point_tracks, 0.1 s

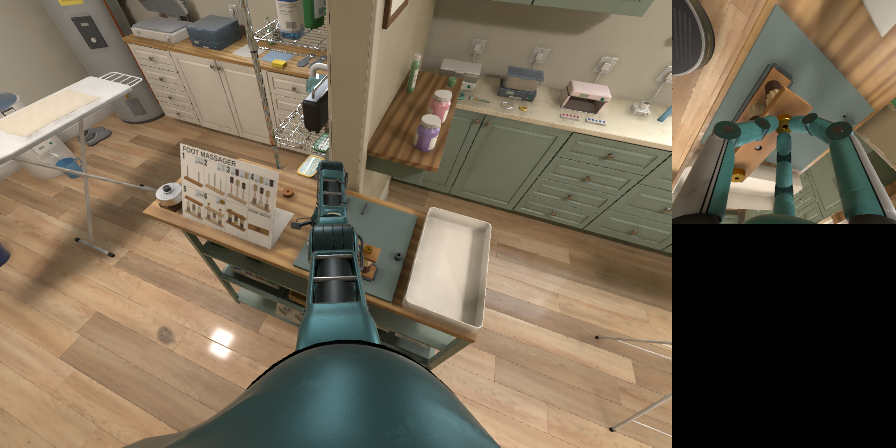R -17 34 880, 7 43 90, 26 -88 40, 14, tips 0 -17 152, 14 8 150, -11 7 150. Base. Camera 888, 0 -61 -79
0: (326.1, 216.6, 0.772)
1: (328.3, 238.3, 0.873)
2: (331.1, 228.9, 0.887)
3: (0.000, -0.017, 0.152)
4: (0.014, 0.008, 0.150)
5: (-0.011, 0.007, 0.150)
base: (0.000, 0.000, 0.000)

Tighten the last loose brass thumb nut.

0: (321.7, 214.6, 0.779)
1: (326.6, 235.7, 0.880)
2: (331.0, 231.5, 0.885)
3: (0.000, 0.006, 0.139)
4: (-0.010, -0.006, 0.133)
5: (0.012, -0.007, 0.134)
